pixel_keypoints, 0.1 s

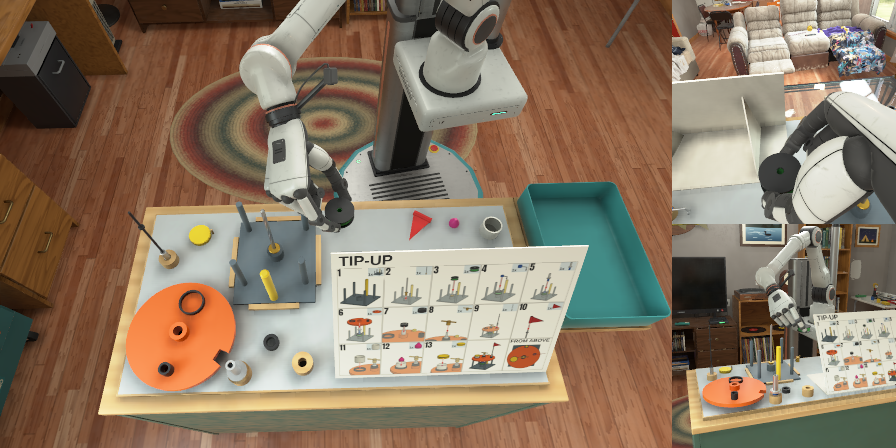R 5 -26 812, 59 56 59, -32 83 -46, 27, tips 22 34 176, 22 100 177, 9 64 89, -14 61 79, -31 60 72. Camera 892, -1 -49 -87

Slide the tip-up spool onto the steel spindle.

R441409466486459465481479473t501512498i501488498m500500500r500500500l501500500
